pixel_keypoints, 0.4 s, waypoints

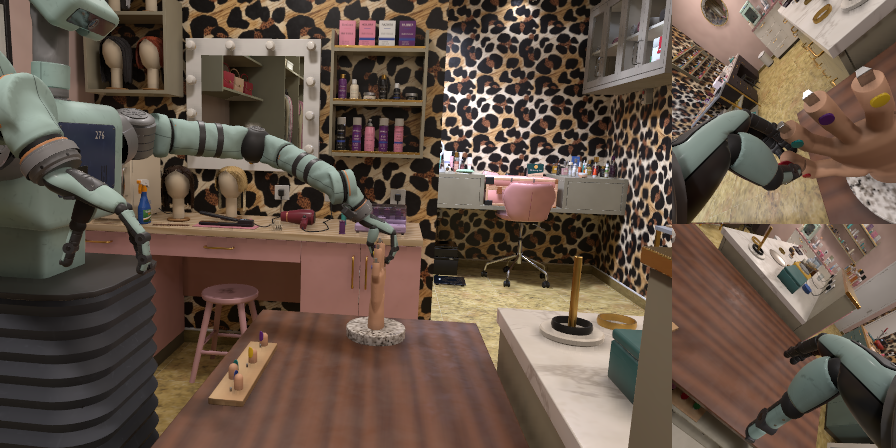R -278 45 643, -3 99 16, 99 5 -11, 81, tips 13 -10 103, 18 89 104, 3 90 105. L 112 85 1289, 1 99 16, -99 3 -16, 11, tips 11 -26 104, 20 -49 105, 4 -51 104. Base. Camera 443, 3 -99 -15

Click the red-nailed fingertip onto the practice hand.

R268406500233551500312558500 L545479501541552501549552500t504476490i497512495m500512495 B500500500
